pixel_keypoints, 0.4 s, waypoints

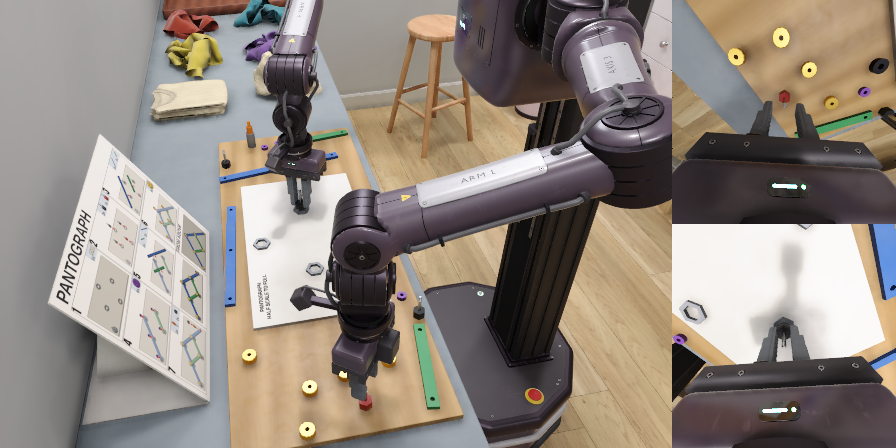R -76 -52 1195, 4 77 63, -94 -19 28, 18. L 41 226 803, 3 78 63, 42 -58 69, 33. Base. Camera 1541, -3 -77 -63

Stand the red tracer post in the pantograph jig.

R459397505468469506460466502 L527649500534710500520752500 B499500500
